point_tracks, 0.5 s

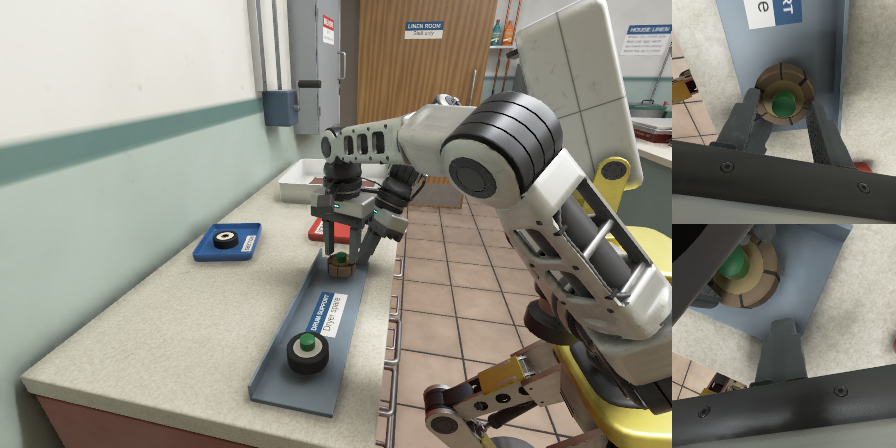R 55 74 702, -41 88 23, -38 -40 84, 0. L 11 55 649, 0 91 42, -84 -23 48, 45. Base. Camera 389, 0 -90 -43
0: (386.0, 207.3, 0.674)
1: (363.2, 260.1, 0.694)
2: (359.0, 255.6, 0.711)
10: (341.2, 193.4, 0.598)
11: (326.8, 246.7, 0.665)
12: (354.8, 255.6, 0.633)
base: (0.000, 0.000, 0.000)

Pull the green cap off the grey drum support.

0: (385.8, 210.5, 0.677)
1: (363.2, 263.0, 0.697)
2: (359.0, 258.4, 0.714)
10: (340.7, 195.3, 0.599)
11: (326.6, 248.3, 0.666)
12: (354.5, 257.2, 0.635)
